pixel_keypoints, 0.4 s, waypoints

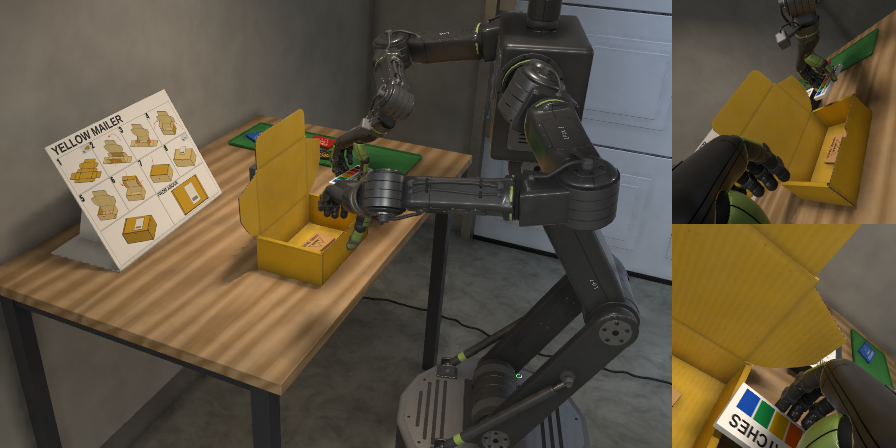R 33 -116 1724, -1 87 49, -85 -27 46, 40, tips 15 19 124, 21 74 126, 4 74 125, -13 74 122, -28 71 109. L 19 7 1336, -25 68 69, 23 74 -64, 60, tips 15 -9 125, 21 -84 125, 4 -84 125, -13 -85 122, -27 -87 109. Base. Camera 1655, 1 -88 -48

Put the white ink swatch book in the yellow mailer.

R486391445495467450477461444t500517497i500491499m500494499r500497499l500500500 L527434500514530499504478501t500500500i500499501m500500500r500500500l500500500 B500500500
